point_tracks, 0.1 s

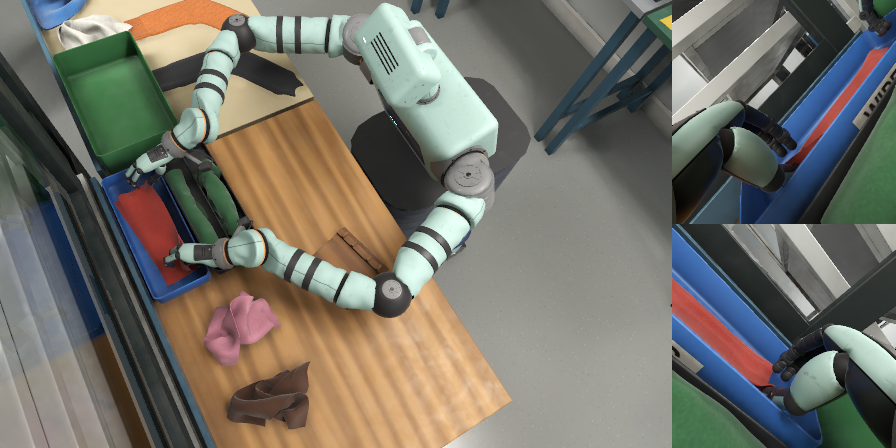R -452 -95 1209, -46 54 70, -75 19 -64, 18, tips 13 24 104, 18 55 105, 4 55 105. L -345 83 1141, -57 34 74, 81 14 56, 17, tips 13 -24 104, 18 -53 105, 3 -55 105. Base. Camera 1938, 8 -40 -91
0: (153.2, 149.8, 1.125)
1: (150.4, 181.4, 1.221)
2: (134.5, 183.7, 1.197)
3: (0.013, 0.024, 0.104)
4: (0.018, 0.055, 0.105)
5: (0.004, 0.055, 0.105)
10: (200.1, 243.6, 1.052)
11: (187.8, 261.4, 1.152)
12: (171.2, 259.7, 1.130)
13: (0.013, -0.024, 0.104)
14: (0.018, -0.053, 0.105)
15: (0.003, -0.055, 0.105)
base: (0.000, 0.000, 0.000)

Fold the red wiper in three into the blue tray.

0: (153.4, 149.5, 1.124)
1: (150.5, 181.1, 1.221)
2: (134.6, 183.5, 1.197)
4: (0.018, 0.054, 0.105)
5: (0.004, 0.054, 0.105)
10: (200.1, 243.3, 1.051)
11: (187.7, 261.1, 1.150)
12: (171.3, 259.4, 1.130)
14: (0.017, -0.053, 0.105)
15: (0.003, -0.053, 0.105)
